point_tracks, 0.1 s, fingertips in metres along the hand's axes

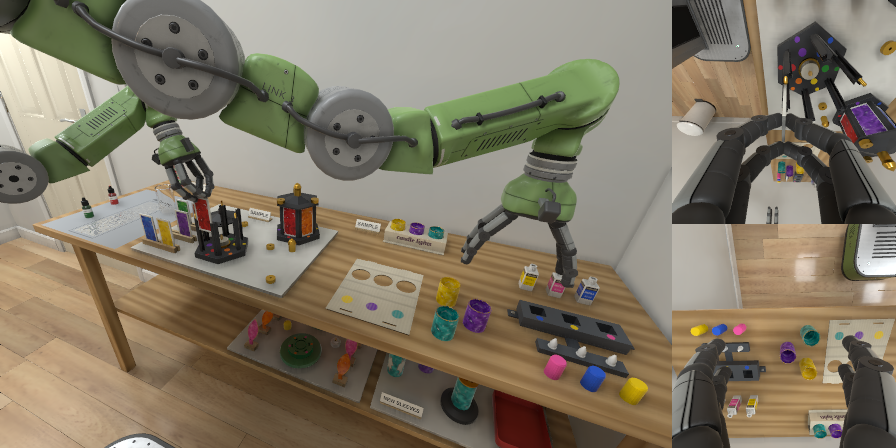R 298 64 504, -5 90 44, -93 -20 31, 126, tips 18 -74 147, 18 74 147, -18 74 147, -18 -74 147. L -348 -76 775, 37 89 26, 37 -39 84, 0, tips 18 6 146, 18 -7 146, -18 -4 146, -18 5 145. Base. Camera 499, 4 -90 -44
0: (537.6, 193.8, 0.452)
1: (563.9, 272.2, 0.482)
2: (466.5, 251.0, 0.527)
3 thumb: (0.018, -0.074, 0.147)
4 index: (0.018, 0.074, 0.147)
5 middle: (-0.018, 0.074, 0.147)
6 ring: (-0.018, -0.074, 0.147)
10: (176.2, 148.9, 0.744)
11: (202.5, 192.4, 0.784)
12: (196.6, 194.8, 0.767)
13 thumb: (0.018, 0.006, 0.146)
14 index: (0.018, -0.007, 0.146)
15 middle: (-0.018, -0.004, 0.146)
16 ring: (-0.018, 0.005, 0.145)
base: (0.000, 0.000, 0.000)

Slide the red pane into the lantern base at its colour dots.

0: (537.6, 193.9, 0.451)
1: (564.0, 272.2, 0.482)
2: (466.6, 251.1, 0.527)
10: (178.9, 163.4, 0.761)
11: (204.6, 205.2, 0.800)
12: (198.9, 207.9, 0.784)
13 thumb: (0.018, -0.014, 0.134)
14 index: (0.018, 0.023, 0.127)
15 middle: (-0.018, 0.024, 0.127)
16 ring: (-0.018, -0.023, 0.127)
